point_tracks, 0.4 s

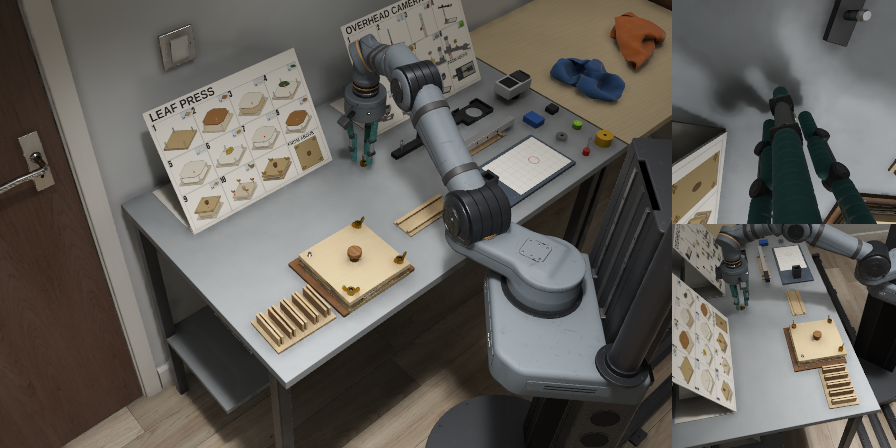R 70 -176 1900, 0 70 71, 99 -9 9, 31. Base. Camera 2057, 1 -71 -71
0: (363.8, 116.1, 1.815)
1: (352.4, 154.7, 1.898)
2: (372.3, 153.1, 1.903)
base: (0.000, 0.000, 0.000)

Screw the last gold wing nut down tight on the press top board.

0: (363.3, 121.7, 1.827)
1: (352.0, 159.7, 1.911)
2: (371.8, 158.2, 1.915)
